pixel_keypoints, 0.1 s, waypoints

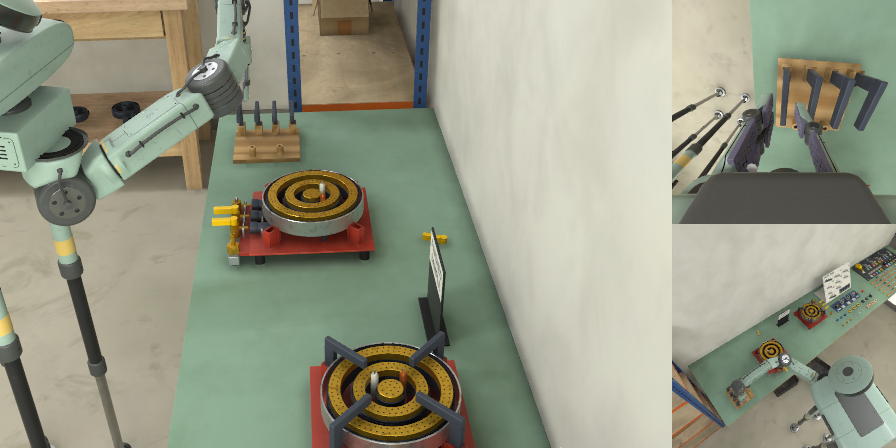R -251 -330 2051, 0 81 59, 99 -6 9, 28. Base. Camera 1005, -1 -83 -56

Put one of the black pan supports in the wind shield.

R399240508393306509412304508 B500499500
